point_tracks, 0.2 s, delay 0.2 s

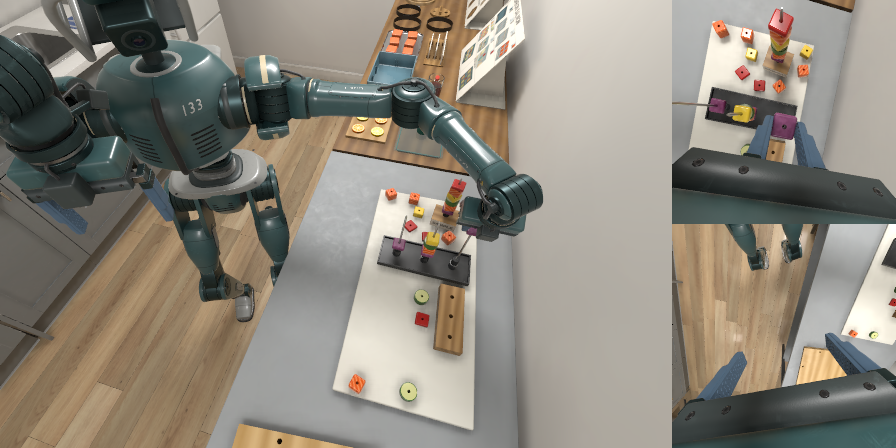R -302 -9 462, 1 58 81, 98 -15 9, 110. L 308 9 719, 11 24 96, 96 22 -17, 30. Base. Camera 1659, -1 -58 -81
0: (63.2, 152.6, 0.364)
1: (73.2, 223.6, 0.455)
2: (169.1, 209.8, 0.468)
10: (493.9, 212.0, 0.603)
11: (486.2, 229.6, 0.715)
12: (462.6, 224.4, 0.723)
base: (0.000, 0.000, 0.000)

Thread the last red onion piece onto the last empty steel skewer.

0: (63.3, 152.5, 0.364)
1: (73.3, 223.6, 0.455)
2: (169.2, 209.7, 0.468)
10: (482.6, 229.7, 0.650)
11: (476.4, 243.5, 0.762)
12: (455.6, 238.8, 0.770)
